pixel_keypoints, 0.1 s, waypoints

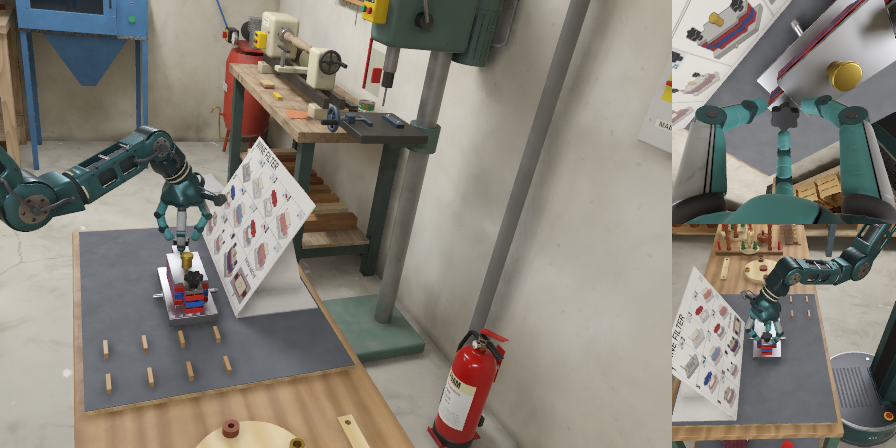R -347 32 1259, -14 89 44, -75 20 -64, 47, tips 0 -32 152, 28 16 152, -28 16 152. Base. Camera 757, 14 -89 -44

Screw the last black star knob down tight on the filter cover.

R348447500355517495337523506t500511500i490494500m510494500 B500500500
